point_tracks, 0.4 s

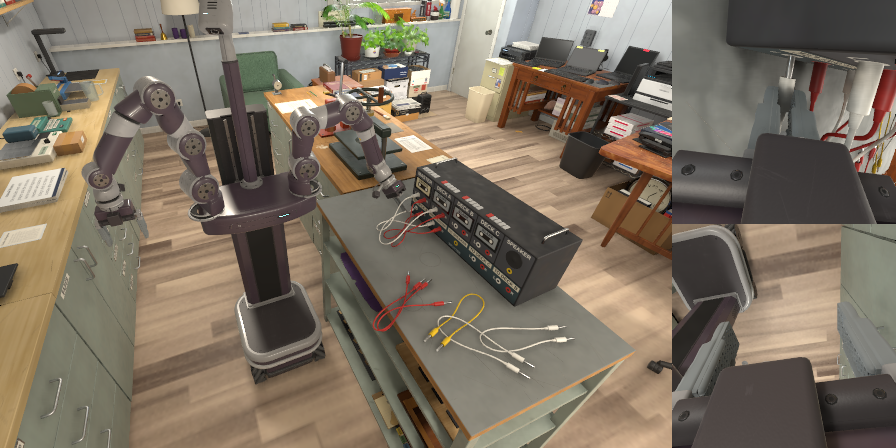R -661 41 1101, 0 79 62, -92 24 -30, 94. L 295 -64 1446, 59 79 15, 31 -5 -95, 12. Base. Camera 889, 0 -79 -62
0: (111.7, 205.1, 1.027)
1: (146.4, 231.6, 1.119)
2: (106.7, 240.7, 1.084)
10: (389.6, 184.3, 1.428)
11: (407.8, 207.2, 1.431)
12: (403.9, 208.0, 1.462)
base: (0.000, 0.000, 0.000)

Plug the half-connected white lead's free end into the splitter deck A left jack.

0: (111.3, 205.3, 1.027)
1: (146.0, 231.7, 1.119)
2: (106.4, 240.9, 1.084)
10: (394.8, 182.8, 1.436)
11: (412.2, 205.7, 1.445)
12: (409.7, 206.2, 1.463)
